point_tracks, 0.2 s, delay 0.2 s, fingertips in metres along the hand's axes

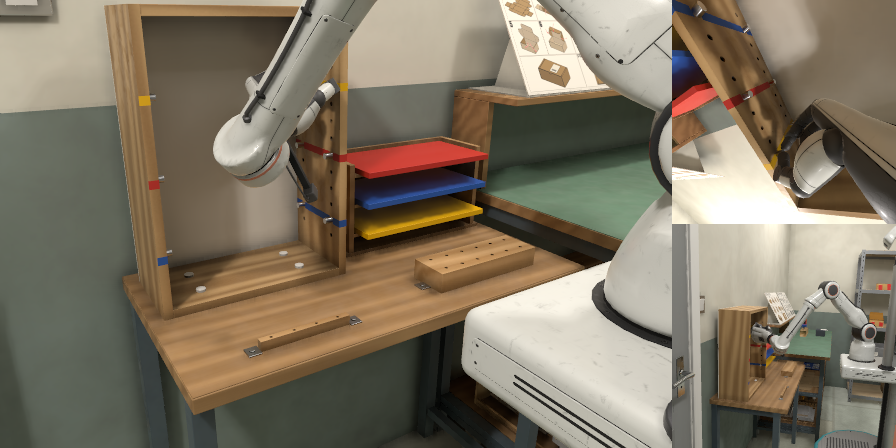R -18 -248 1001, 66 -60 45, -60 -6 79, 0, tips 24 53 154, 26 79 157, 9 64 90, -14 61 80, -32 60 73. Base. Camera 480, 0 -94 -35
0: (277.4, 119.0, 0.947)
1: (328.0, 83.3, 0.993)
2: (321.4, 84.8, 1.009)
3 thumb: (0.024, 0.053, 0.154)
4 index: (0.026, 0.079, 0.157)
5 middle: (0.009, 0.064, 0.090)
6 ring: (-0.014, 0.061, 0.080)
7 little: (-0.032, 0.060, 0.073)
base: (0.000, 0.000, 0.000)

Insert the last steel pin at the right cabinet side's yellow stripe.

0: (284.3, 118.4, 0.952)
1: (334.4, 82.8, 0.998)
2: (327.8, 84.3, 1.014)
3 thumb: (0.028, 0.079, 0.140)
4 index: (0.031, 0.055, 0.141)
5 middle: (0.009, 0.064, 0.089)
7 little: (-0.031, 0.060, 0.073)
